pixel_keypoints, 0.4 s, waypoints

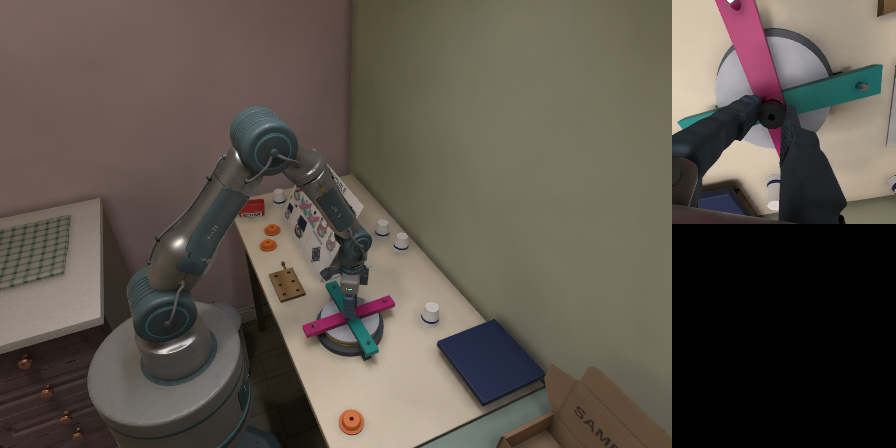R 43 231 1236, 0 79 61, 15 -60 78, 29. Base. Camera 1022, 0 -79 -61

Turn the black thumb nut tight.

R519576496514623508520619484 B500500500
